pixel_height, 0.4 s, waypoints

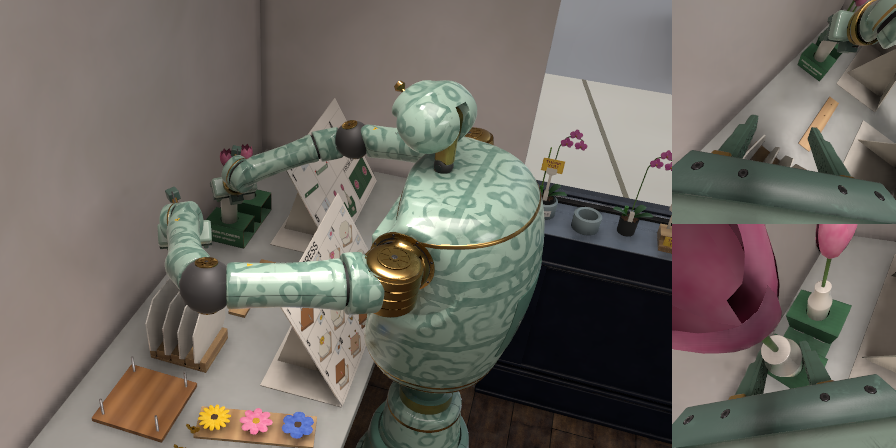R -240 1164 1709, -24 74 63, 93 0 36, 43. L -290 1071 1370, -10 77 63, 99 -1 17, 70. Base. Camera 1303, 3 59 81, 100 -4 0

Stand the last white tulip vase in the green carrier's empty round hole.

R228206104500500500494 L187244233
